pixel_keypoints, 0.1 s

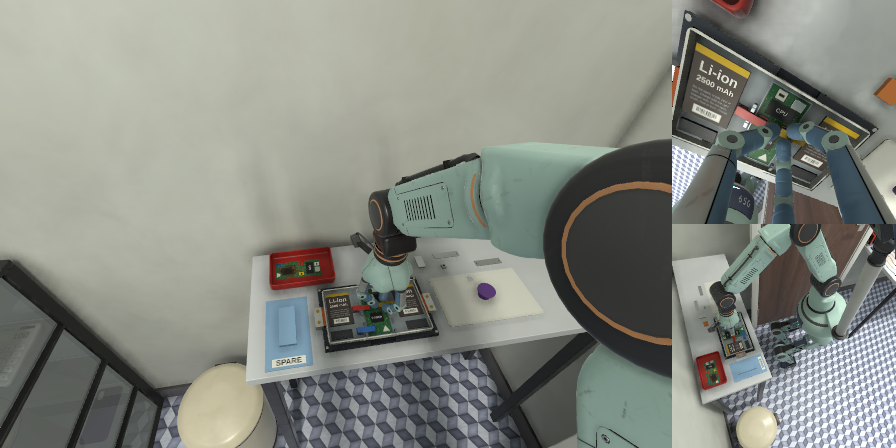R 96 164 649, 0 73 68, 99 -10 11, 10, tips 0 -14 147, 11 6 146, -11 6 146. Base. Camera 1389, 0 -73 -68

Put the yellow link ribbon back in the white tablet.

R551559500536615499553612500t500500500i504503501m498502501 B500500500
